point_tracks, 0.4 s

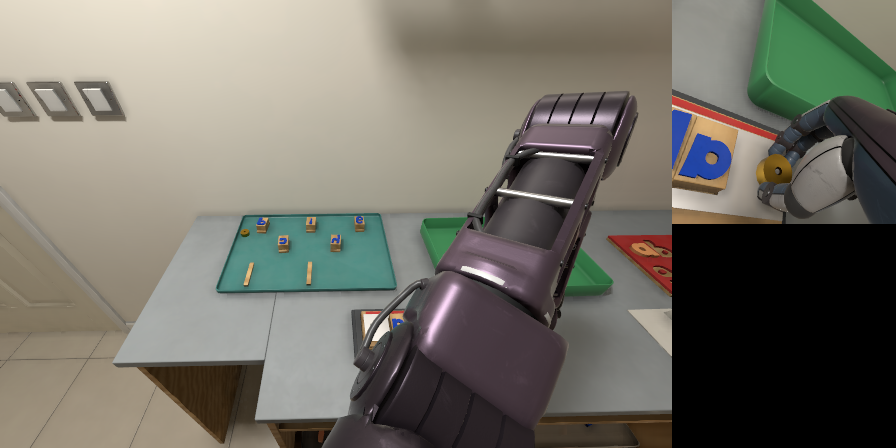R 311 216 609, -3 79 61, 36 -56 75, 20, tips 13 23 104, 21 56 105, 5 56 105, -9 36 47, -18 35 42. Base. Head -59 40. Camera 612, 0 -76 -65
0: (496.9, 285.0, 0.536)
1: (476.1, 328.5, 0.594)
2: (475.7, 313.4, 0.624)
3: (0.013, 0.023, 0.104)
4: (0.021, 0.056, 0.105)
5: (0.005, 0.056, 0.105)
6: (-0.009, 0.036, 0.047)
7: (-0.018, 0.035, 0.042)
base: (0.000, 0.000, 0.000)
head: (-1.028, 0.700)

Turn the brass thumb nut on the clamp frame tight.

0: (497.7, 285.0, 0.535)
1: (475.1, 325.1, 0.600)
2: (477.6, 316.7, 0.617)
3: (0.014, 0.040, 0.099)
4: (0.019, 0.048, 0.103)
5: (0.005, 0.047, 0.102)
7: (-0.018, 0.034, 0.043)
